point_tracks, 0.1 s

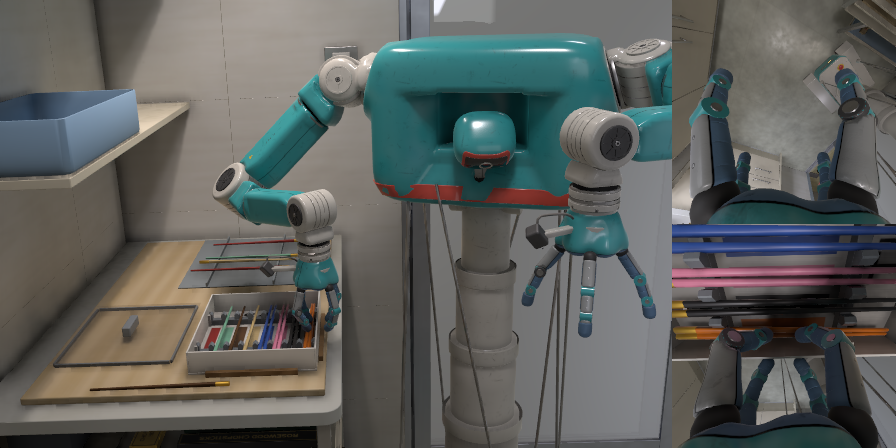R -33 180 1320, 5 95 30, 73 -24 65, 37, tips 0 -25 123, 25 0 123, 0 25 123, -25 0 123. L 320 102 907, 4 95 30, -94 -7 34, 126, tips 0 73 123, 73 0 123, 0 -73 123, -73 0 123. Base. Camera 1387, -4 -96 -29
0: (313.7, 259.3, 1.284)
1: (305.5, 325.1, 1.302)
2: (328.5, 314.9, 1.339)
3: (0.000, -0.025, 0.123)
4: (0.025, 0.000, 0.123)
5: (0.000, 0.025, 0.123)
6: (-0.025, 0.000, 0.123)
10: (592.1, 212.7, 0.872)
11: (527.0, 297.1, 0.932)
12: (648.3, 309.0, 0.882)
13: (0.000, 0.073, 0.123)
14: (0.073, 0.000, 0.123)
15: (0.000, -0.073, 0.123)
16: (-0.073, 0.000, 0.123)
base: (0.000, 0.000, 0.000)

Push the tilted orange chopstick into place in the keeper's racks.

0: (313.9, 260.0, 1.284)
1: (305.9, 325.8, 1.302)
2: (329.3, 315.3, 1.339)
3: (0.000, -0.026, 0.123)
5: (0.000, 0.026, 0.123)
10: (592.0, 212.8, 0.872)
11: (526.8, 297.3, 0.932)
12: (648.2, 309.2, 0.882)
